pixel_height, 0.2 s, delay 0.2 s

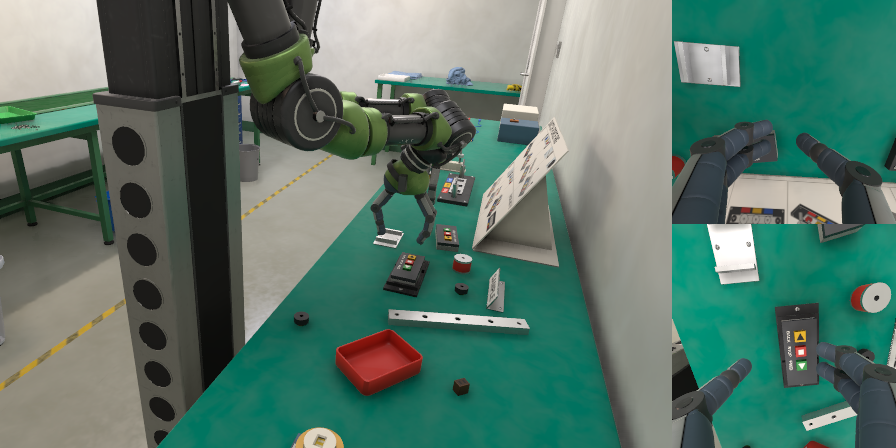R 159 401 888, 2 100 -1, 94 -3 -34, 67, tips 0 -43 146, 12 42 147, -12 41 147. L 260 403 1122, 0 100 0, 35 0 94, 25, tips 0 21 146, 12 -20 147, -12 -20 147. Base. Camera 490, 2 40 91, 100 -5 0

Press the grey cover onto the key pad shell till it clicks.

R395217110500500500499t500500500i500500500m500500500 L429195086500500500501t500501500i500500500m500500500 B500500500
